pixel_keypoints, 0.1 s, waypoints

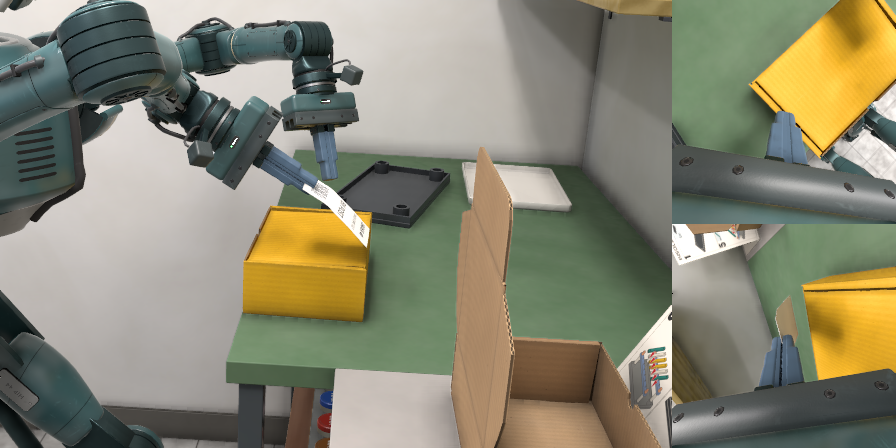R -39 -55 1165, 84 54 11, -54 78 31, 0. L -10 -80 1373, 16 99 -5, -86 12 -49, 0. Base. Camera 1293, 5 -95 -32

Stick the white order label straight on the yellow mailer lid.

R398355553472425551465438549 L480309501487423501498421501 B500500500
